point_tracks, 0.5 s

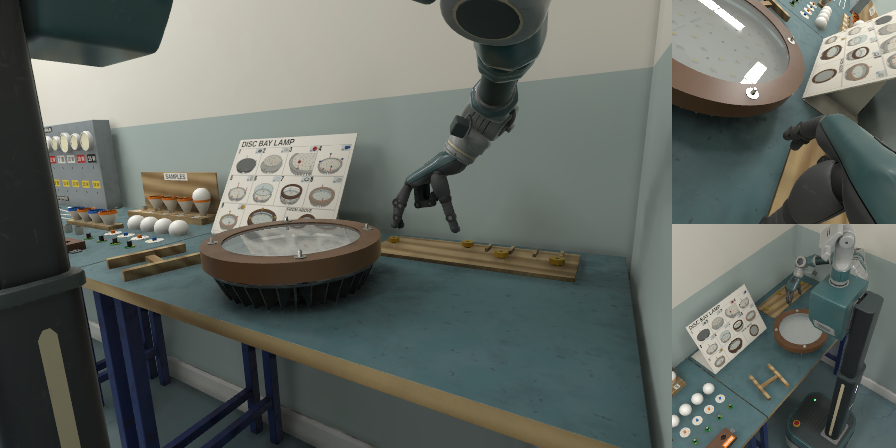R 168 -1 743, 1 99 16, -83 -8 56, 96, tips 16 -11 124, 23 105 124, 7 100 126, -10 40 65, -21 39 59. Base. Camera 249, -5 -98 -21
0: (425.2, 158.3, 0.724)
1: (454.4, 225.1, 0.711)
2: (395.9, 220.4, 0.776)
3: (0.016, -0.011, 0.124)
4: (0.023, 0.105, 0.124)
5: (0.007, 0.100, 0.126)
6: (-0.010, 0.040, 0.065)
7: (-0.021, 0.039, 0.059)
base: (0.000, 0.000, 0.000)

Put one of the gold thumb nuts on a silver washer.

0: (442.1, 161.1, 0.728)
1: (464.2, 227.8, 0.716)
2: (418.2, 222.2, 0.781)
3: (0.015, 0.003, 0.125)
4: (0.024, 0.092, 0.126)
5: (0.006, 0.091, 0.126)
6: (-0.010, 0.040, 0.066)
